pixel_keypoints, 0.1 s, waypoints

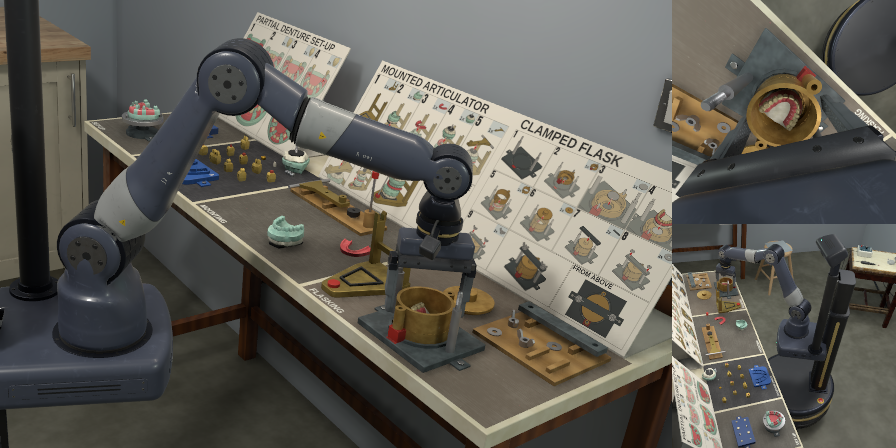R 139 127 1310, -11 91 40, -99 -9 -7, 101. Base. Camera 690, 10 -91 -41

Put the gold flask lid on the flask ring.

R602487490628597491551588490 B500500500
